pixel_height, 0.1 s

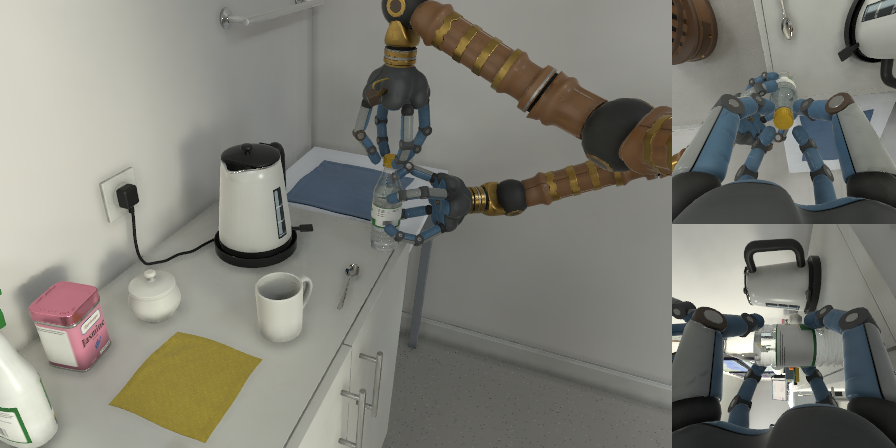R 128 517 949, -98 0 -18, 13 71 -70, 81, tips 0 -51 178, 52 -1 178, -1 50 178, -50 0 178. L 122 398 948, 0 100 0, -96 0 -27, 44, tips 0 31 179, 31 0 178, -1 -32 179, -32 0 179. Camera 619, 1 51 86, 100 -3 0

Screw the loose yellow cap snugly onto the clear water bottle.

R388205102500500500485t499511497i487506497m507486496r516493494 L390153222500500500502t500503500i503500500m500498500r498500500
